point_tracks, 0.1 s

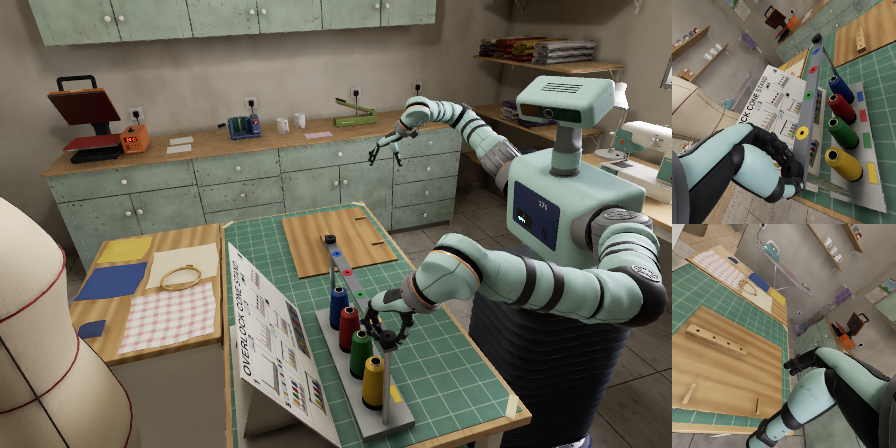R 171 -208 1332, 4 87 49, -97 -8 23, 81, tips 13 -10 103, 18 89 104, 3 90 105. L 90 189 662, 4 88 48, 89 18 -41, 24, tips 13 -21 104, 20 -58 105, 5 -58 106. Base. Camera 1607, -4 -88 -48
0: (385.4, 127.6, 1.274)
1: (399.5, 162.9, 1.320)
2: (370.2, 161.7, 1.343)
3: (0.013, -0.010, 0.103)
4: (0.018, 0.089, 0.104)
5: (0.003, 0.090, 0.105)
10: (389.3, 276.8, 0.604)
11: (400.2, 337.7, 0.653)
12: (375.6, 330.0, 0.671)
13: (0.013, -0.021, 0.104)
14: (0.020, -0.058, 0.105)
15: (0.005, -0.058, 0.106)
base: (0.000, 0.000, 0.000)

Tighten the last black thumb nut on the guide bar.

0: (385.6, 127.5, 1.273)
1: (399.7, 162.9, 1.320)
2: (370.4, 161.6, 1.343)
10: (389.7, 276.8, 0.605)
11: (402.5, 333.3, 0.662)
12: (374.0, 334.0, 0.663)
13: (0.013, -0.019, 0.104)
14: (0.020, -0.061, 0.105)
15: (0.005, -0.061, 0.106)
